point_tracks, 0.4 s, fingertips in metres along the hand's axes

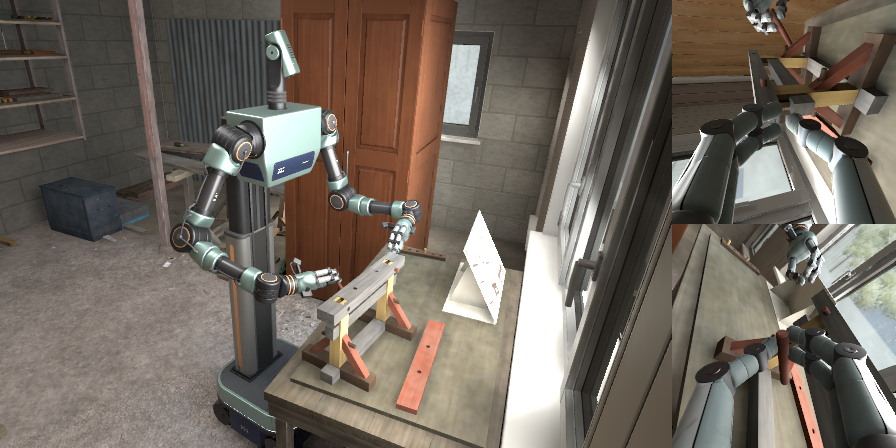R -5 174 1379, 82 -4 57, 46 -54 -70, 6, tips 0 -13 145, 12 10 147, -12 10 147. L 199 87 1504, -40 58 -71, 11 80 59, 3, tips 0 10 146, 12 -10 147, -12 -10 146. Base. Camera 915, 3 -92 -40
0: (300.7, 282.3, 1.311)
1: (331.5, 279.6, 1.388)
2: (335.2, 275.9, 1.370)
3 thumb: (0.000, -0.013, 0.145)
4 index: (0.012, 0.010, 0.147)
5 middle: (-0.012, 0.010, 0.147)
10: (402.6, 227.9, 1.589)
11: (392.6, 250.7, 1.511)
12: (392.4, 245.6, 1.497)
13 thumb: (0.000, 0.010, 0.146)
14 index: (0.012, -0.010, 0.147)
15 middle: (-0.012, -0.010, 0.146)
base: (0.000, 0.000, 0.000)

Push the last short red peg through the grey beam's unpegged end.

0: (290.9, 286.5, 1.259)
1: (323.0, 283.5, 1.338)
2: (325.5, 279.3, 1.327)
3 thumb: (0.000, -0.003, 0.141)
4 index: (0.012, 0.002, 0.144)
5 middle: (-0.012, 0.001, 0.144)
10: (402.4, 228.0, 1.588)
11: (392.5, 250.8, 1.510)
12: (392.3, 245.7, 1.496)
13 thumb: (0.000, 0.011, 0.146)
14 index: (0.012, -0.009, 0.146)
15 middle: (-0.012, -0.009, 0.146)
